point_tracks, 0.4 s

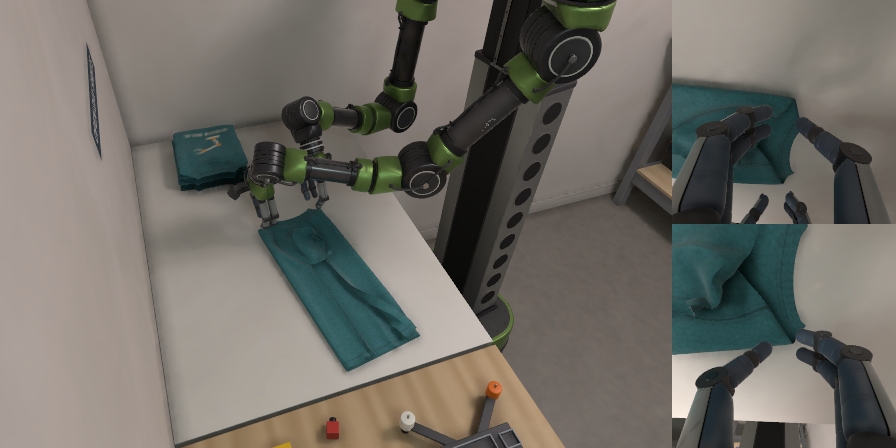R -57 -68 1417, -3 72 69, -50 -61 61, 26, tips 0 -22 146, 12 21 147, -12 21 147. L -187 -16 1360, -2 73 69, -50 -60 62, 25, tips 0 21 146, 12 -21 147, -12 -21 147. Base. Camera 1791, 2 -72 -69
0: (313.8, 161.9, 1.334)
1: (318.0, 202.6, 1.403)
2: (309.9, 192.8, 1.431)
3: (0.000, -0.022, 0.146)
4: (0.012, 0.021, 0.147)
5: (-0.012, 0.021, 0.147)
10: (258.9, 180.2, 1.278)
11: (259.1, 211.5, 1.374)
12: (266.4, 221.9, 1.346)
13: (0.000, 0.021, 0.146)
14: (0.012, -0.021, 0.147)
15: (-0.012, -0.021, 0.147)
base: (0.000, 0.000, 0.000)

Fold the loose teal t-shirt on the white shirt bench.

0: (314.7, 165.9, 1.342)
1: (318.8, 206.4, 1.411)
2: (310.8, 196.7, 1.439)
4: (0.012, 0.020, 0.147)
5: (-0.012, 0.020, 0.147)
10: (260.2, 184.3, 1.286)
11: (260.2, 215.0, 1.382)
12: (267.5, 225.5, 1.354)
13: (0.000, 0.022, 0.146)
14: (0.012, -0.020, 0.147)
15: (-0.012, -0.020, 0.147)
